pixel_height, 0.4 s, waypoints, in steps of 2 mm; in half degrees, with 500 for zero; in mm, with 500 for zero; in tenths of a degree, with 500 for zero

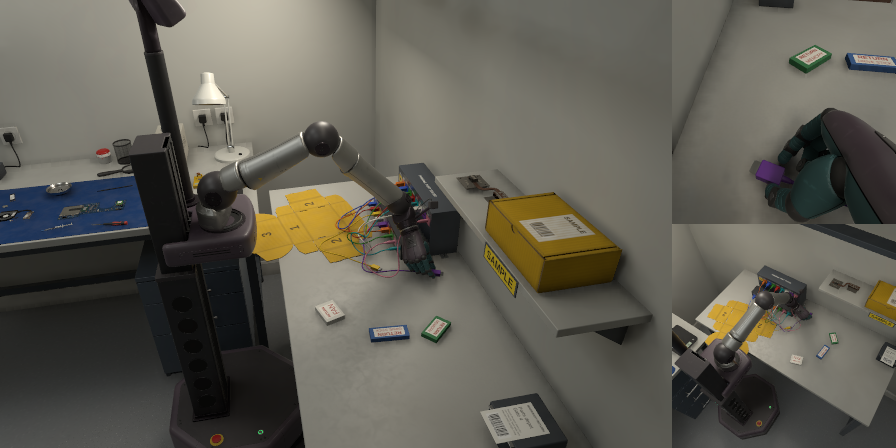R 266 954 1239, 50 86 -5, -18 5 -98, 13, tips 15 27 124, 15 67 125, 6 44 74, -10 41 66, -22 39 60. Base. Camera 1819, -2 53 85, 100 4 0

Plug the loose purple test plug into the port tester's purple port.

R431270432500500500490t500507500i500496500m500500501r500500500l500500500 B500500500
